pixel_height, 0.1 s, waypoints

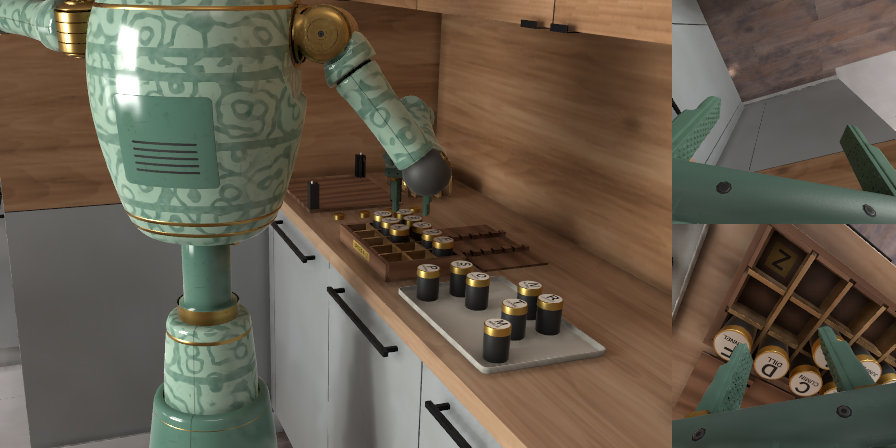R 174 530 1813, 1 100 0, -90 1 44, 62. L -530 311 2082, 0 100 0, -98 0 20, 110. Base. Camera 674, 0 30 95, 100 -1 0

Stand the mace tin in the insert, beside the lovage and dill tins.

R421210159499501500500 L120089364 B500500500
